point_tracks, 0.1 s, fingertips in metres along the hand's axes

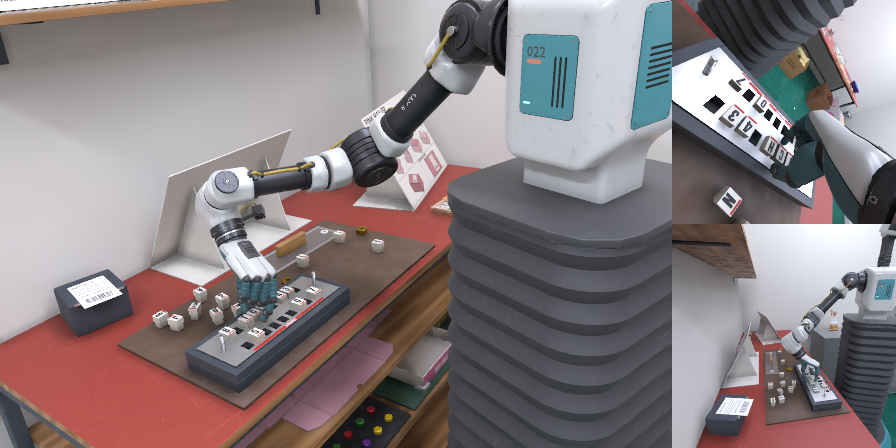R -155 166 1080, -9 97 21, 81 20 -56, 19, tips 15 23 124, 15 70 125, 7 44 67, -10 40 58, -22 40 53. Base. Camera 637, -7 -91 -40
0: (257.9, 249.4, 1.055)
1: (246.5, 307.3, 1.091)
2: (261.4, 313.1, 1.069)
3 thumb: (0.015, 0.023, 0.124)
4 index: (0.015, 0.070, 0.125)
5 middle: (0.007, 0.044, 0.067)
6 ring: (-0.010, 0.040, 0.058)
7 little: (-0.022, 0.040, 0.053)
base: (0.000, 0.000, 0.000)

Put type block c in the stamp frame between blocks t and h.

0: (257.6, 248.4, 1.054)
1: (246.2, 306.3, 1.090)
2: (261.1, 312.1, 1.068)
4 index: (0.015, 0.071, 0.125)
5 middle: (0.007, 0.043, 0.072)
6 ring: (-0.010, 0.040, 0.062)
7 little: (-0.021, 0.039, 0.057)
